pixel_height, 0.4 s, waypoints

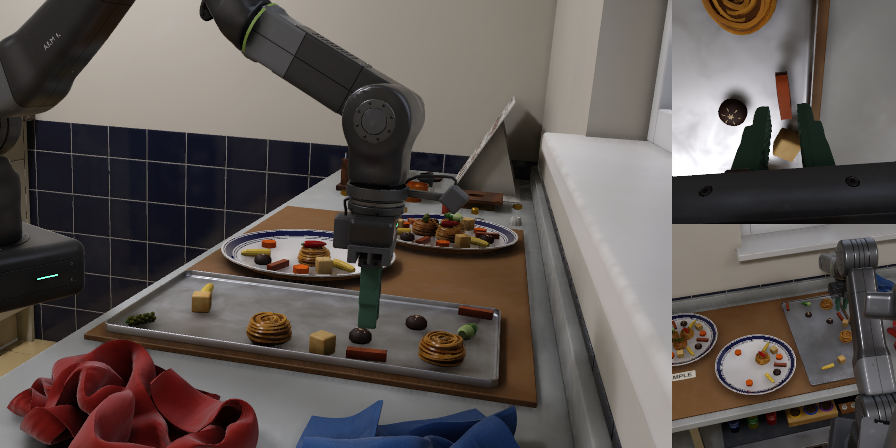R 54 288 801, 0 100 0, -14 0 -99, 21. Base. Camera 356, 1 22 97, 100 -6 0

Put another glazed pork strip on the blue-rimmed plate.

R367334041500502500500 B500500500
